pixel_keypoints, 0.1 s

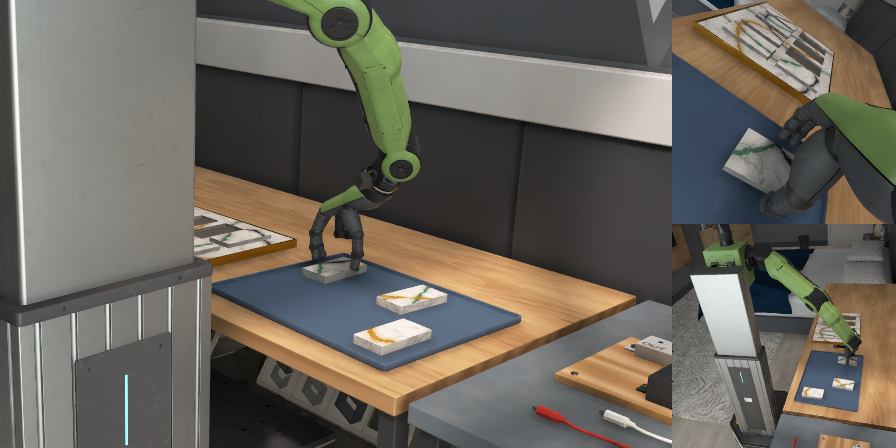R 1 57 1627, -8 97 23, -73 -21 66, 68, tips 15 5 124, 23 88 126, 7 88 125, -10 40 66. Base. Camera 518, 5 -96 -26

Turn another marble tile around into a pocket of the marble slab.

R504455500519566501481546503t500500500i500500500m500500500r499500499 B500500500
